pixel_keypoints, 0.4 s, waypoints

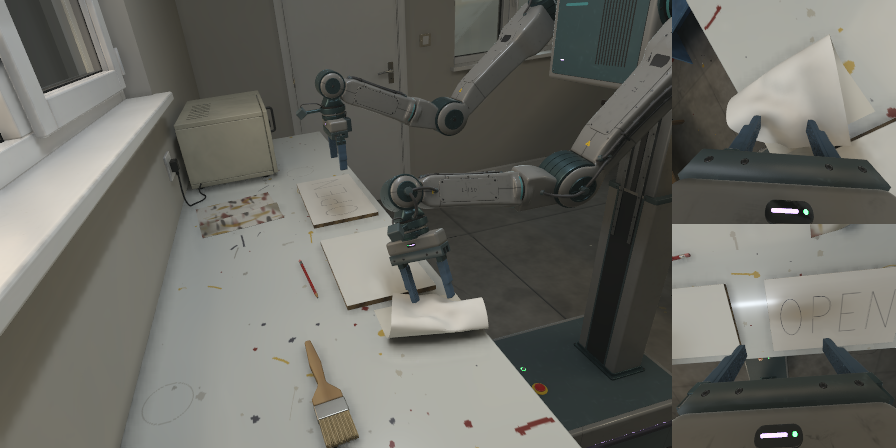R 7 -186 1201, 11 88 45, -22 -42 88, 110. L 190 138 830, 29 96 2, -79 23 57, 65. Camera 565, -11 -88 -45

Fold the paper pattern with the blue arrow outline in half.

R497340500 L573521494577610498617589533
